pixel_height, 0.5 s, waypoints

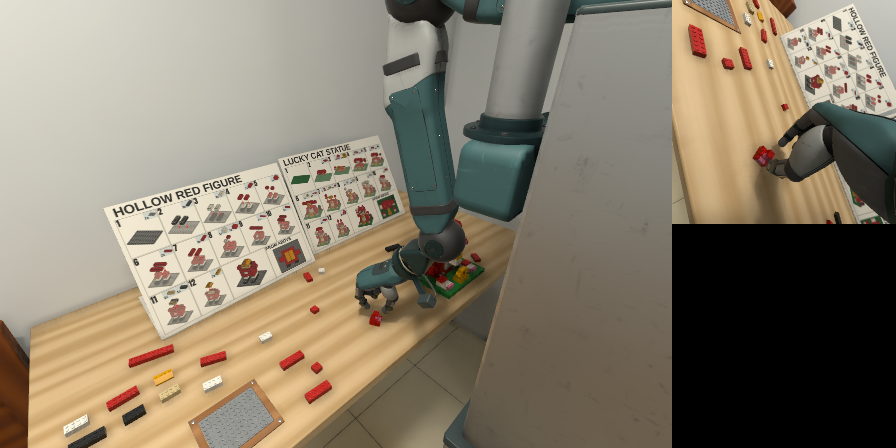R 73 486 528, 7 98 20, -94 0 34, 14, tips 15 26 124, 15 67 126, 6 44 74. Base. Camera 533, -1 47 88, 100 3 0

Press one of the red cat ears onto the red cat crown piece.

R374312027500500500493t500504499i500496500m500500499 B500500500
